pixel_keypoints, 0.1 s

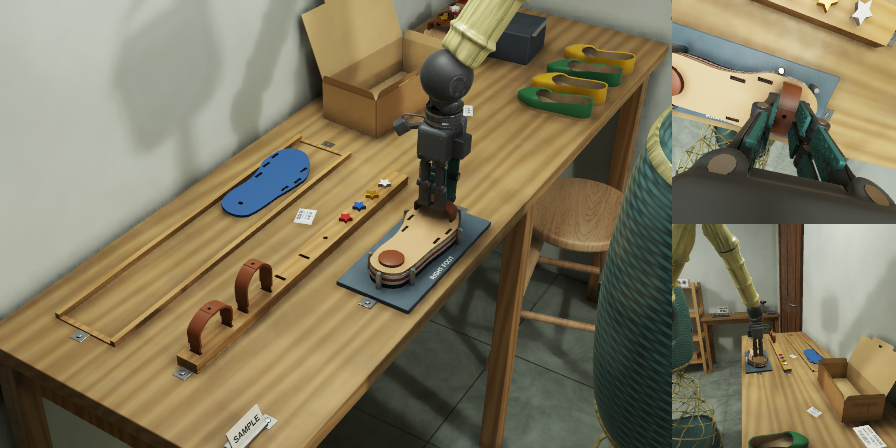R 178 -53 1795, -1 81 58, 55 -48 68, 23. Base. Camera 1080, 0 -82 -58

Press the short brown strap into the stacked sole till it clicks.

R604366501595460502604447499 B500500500
